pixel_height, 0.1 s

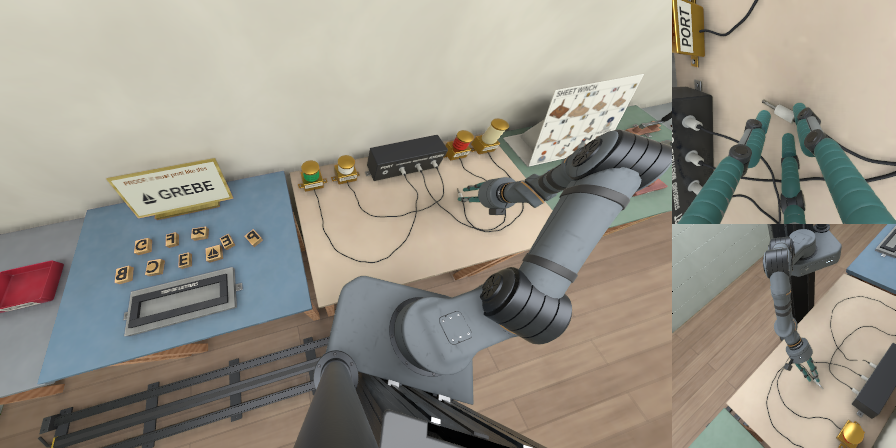R 529 754 520, -5 85 53, 89 28 -36, 34. Base. Camera 795, 0 89 46, 100 0 0

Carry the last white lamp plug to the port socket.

R463195026500501500496
